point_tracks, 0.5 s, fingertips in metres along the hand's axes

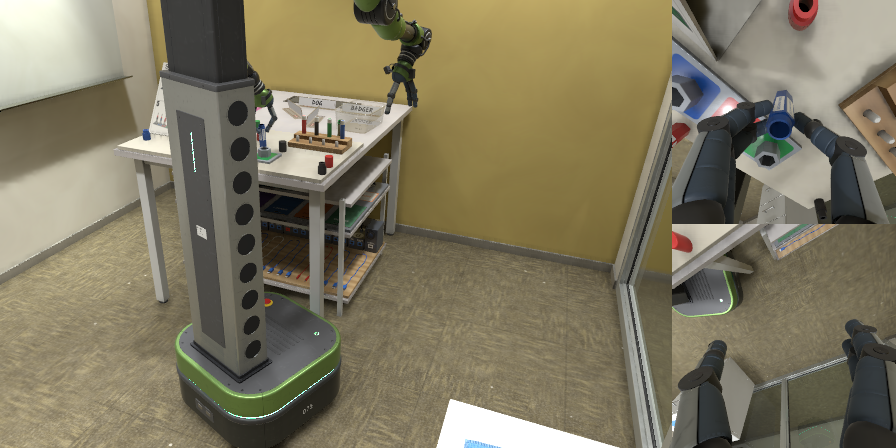R 226 -411 1854, -2 89 45, 68 -32 66, 126, tips 0 -75 146, 12 74 147, -12 74 147. L -280 -364 2033, -2 89 45, 94 -13 30, 19, tips 0 17 145, 12 -20 147, -12 -19 146. Base. Camera 1437, 2 -89 -45
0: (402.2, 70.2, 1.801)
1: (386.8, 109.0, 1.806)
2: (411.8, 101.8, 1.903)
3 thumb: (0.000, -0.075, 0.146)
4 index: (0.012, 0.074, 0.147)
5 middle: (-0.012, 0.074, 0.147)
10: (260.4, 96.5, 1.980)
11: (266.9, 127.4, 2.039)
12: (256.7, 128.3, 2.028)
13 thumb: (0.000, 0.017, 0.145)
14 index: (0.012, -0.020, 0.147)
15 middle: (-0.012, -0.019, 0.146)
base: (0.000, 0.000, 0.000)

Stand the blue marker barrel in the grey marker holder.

0: (402.2, 70.2, 1.800)
1: (386.8, 109.0, 1.806)
2: (411.8, 101.8, 1.902)
10: (239.5, 83.1, 1.933)
11: (243.9, 115.2, 1.993)
12: (238.1, 116.1, 1.979)
13 thumb: (0.000, 0.009, 0.142)
14 index: (0.012, -0.012, 0.143)
15 middle: (-0.012, -0.012, 0.144)
